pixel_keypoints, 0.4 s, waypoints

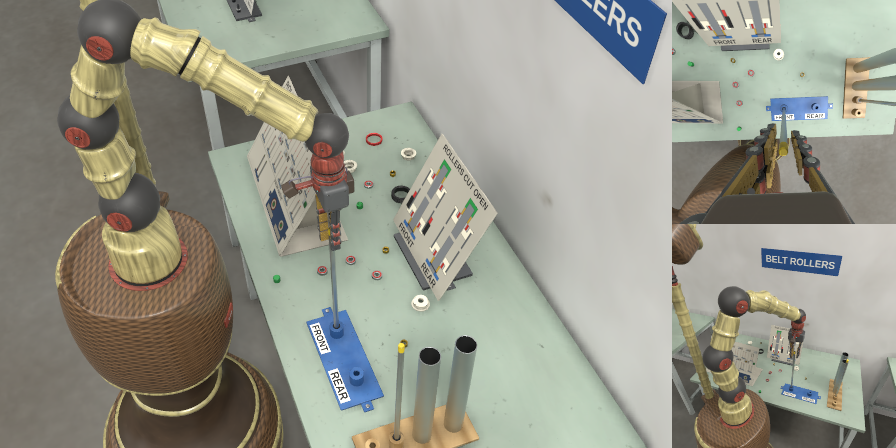R -7 26 1594, 4 68 73, 33 68 -65, 23. Base. Camera 1539, -3 -68 -73

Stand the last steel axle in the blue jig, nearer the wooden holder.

R494426460492477465501505459 B500500500
